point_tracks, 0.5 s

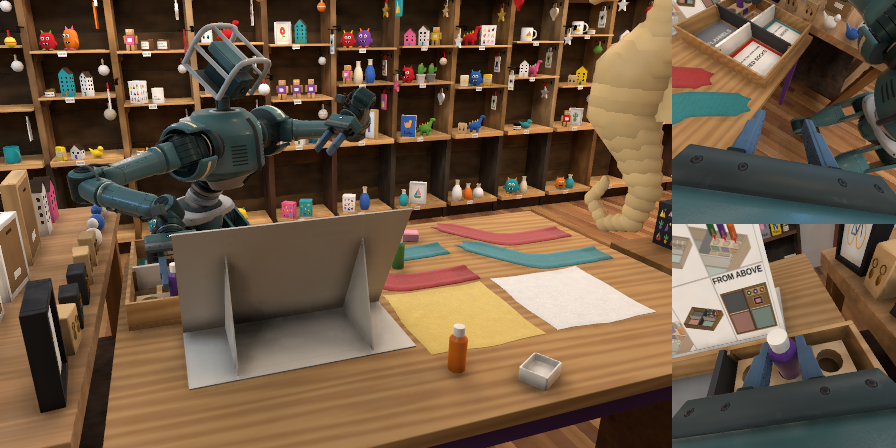R -334 119 1123, 28 72 -63, -95 12 -29, 31. L -35 -228 1628, -59 78 -22, -62 -26 74, 50. Base. Camera 560, -1 -94 -33
0: (170.3, 237.7, 1.199)
1: (187.7, 278.3, 1.130)
2: (162.6, 281.9, 1.116)
10: (346.5, 118.8, 1.654)
11: (316.6, 146.2, 1.653)
12: (330.6, 149.7, 1.602)
base: (0.000, 0.000, 0.000)

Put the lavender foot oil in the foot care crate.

0: (170.8, 242.9, 1.203)
1: (186.8, 283.9, 1.133)
2: (164.6, 287.1, 1.120)
